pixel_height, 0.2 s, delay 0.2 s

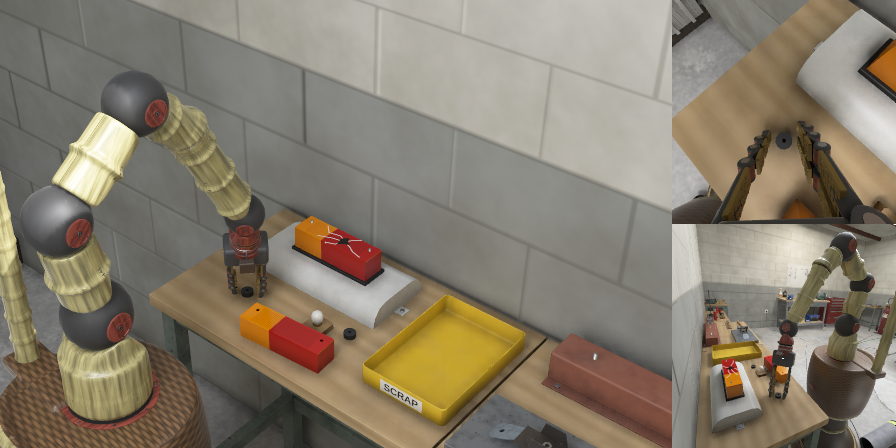R -195 1433 1811, -5 93 37, 99 1 12, 42. Camera 1460, 0 57 82, 100 0 0

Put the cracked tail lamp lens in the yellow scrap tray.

R246279043484490496500
